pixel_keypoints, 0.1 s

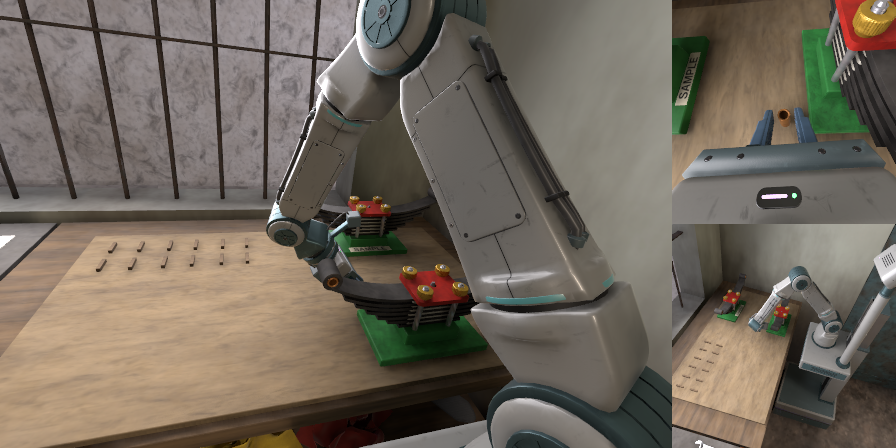R 51 131 679, 59 60 53, 30 45 -84, 30. Base. Camera 462, 11 -89 -44

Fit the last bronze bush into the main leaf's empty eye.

R489543501521584487525597514 B500500500
